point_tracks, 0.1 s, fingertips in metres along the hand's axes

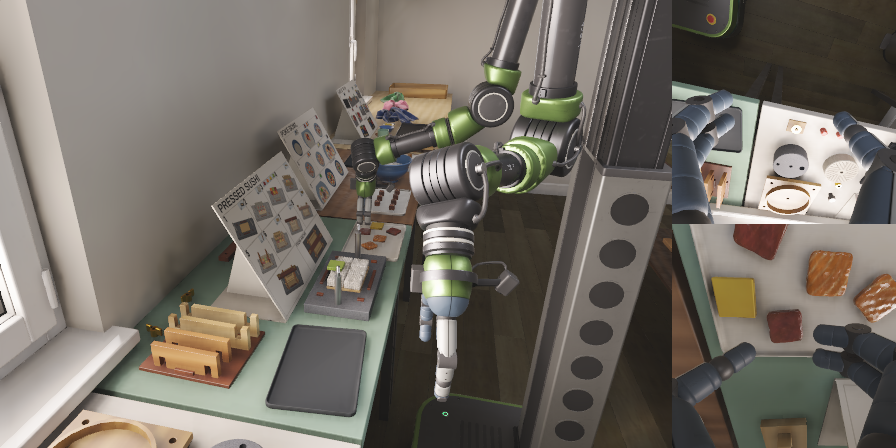R 88 -10 1469, 0 91 41, -13 41 -90, 46, tips 0 -32 130, 12 31 130, -12 31 131. L 133 173 629, 0 91 41, -9 41 -91, 92, tips 0 55 145, 12 -54 147, -12 -54 146. Base. Camera 1428, 0 -91 -41
0: (365.0, 182.3, 1.420)
1: (364.9, 215.4, 1.499)
2: (363.2, 224.2, 1.439)
3 thumb: (0.000, -0.032, 0.130)
4 index: (0.012, 0.031, 0.130)
5 middle: (-0.012, 0.031, 0.131)
10: (446.0, 276.6, 0.580)
11: (441.7, 387.3, 0.579)
12: (433.0, 330.2, 0.680)
13 thumb: (0.000, 0.055, 0.145)
14 index: (0.012, -0.054, 0.147)
15 middle: (-0.012, -0.054, 0.146)
base: (0.000, 0.000, 0.000)

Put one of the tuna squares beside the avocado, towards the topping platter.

0: (365.0, 183.4, 1.421)
1: (364.8, 216.5, 1.500)
2: (363.2, 225.3, 1.440)
10: (445.9, 276.5, 0.580)
11: (441.6, 387.3, 0.579)
12: (432.9, 330.0, 0.680)
14 index: (0.012, -0.053, 0.147)
15 middle: (-0.012, -0.053, 0.146)
